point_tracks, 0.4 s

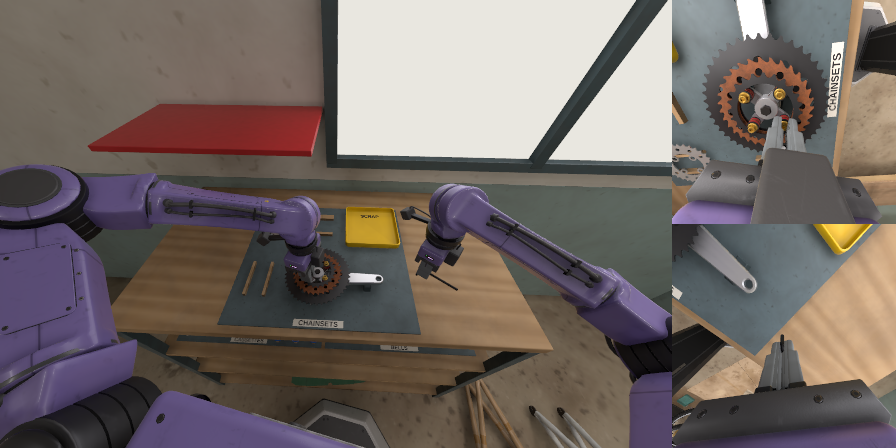R 218 115 550, 0 70 72, 64 -55 54, 4. L -74 132 586, 0 69 72, -33 68 -65, 9. Base. Head 13 46. Camera 598, 0 -70 -72
0: (439.8, 238.3, 0.464)
1: (421.4, 273.2, 0.544)
2: (425.6, 266.6, 0.557)
10: (301.5, 245.0, 0.499)
11: (304.3, 278.2, 0.576)
12: (308.8, 269.1, 0.595)
base: (0.000, 0.000, 0.000)
head: (0.220, 0.800)

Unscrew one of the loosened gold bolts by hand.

0: (439.9, 238.1, 0.464)
1: (421.8, 272.5, 0.545)
2: (425.3, 267.1, 0.556)
10: (301.7, 244.7, 0.500)
11: (309.0, 276.1, 0.581)
12: (304.2, 271.1, 0.591)
head: (0.218, 0.801)
